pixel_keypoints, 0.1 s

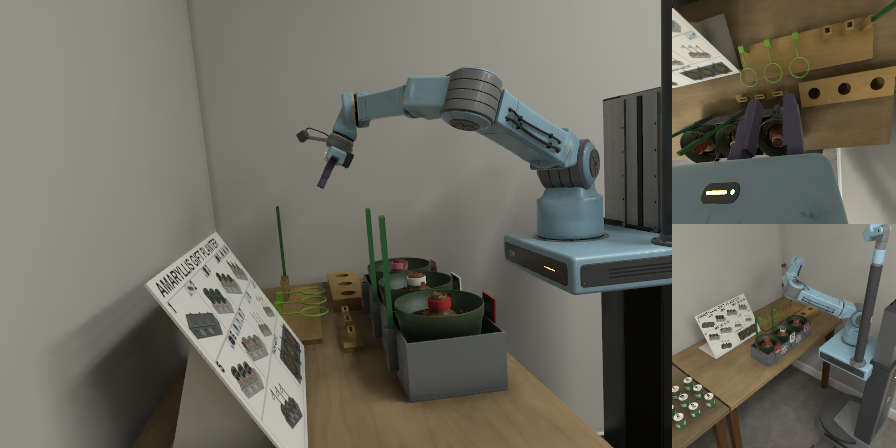R -34 -101 1098, -42 91 7, -8 -11 99, 25. Base. Camera 369, -9 -99 -12

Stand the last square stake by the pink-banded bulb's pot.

R497374542476438543477437541 B500500500
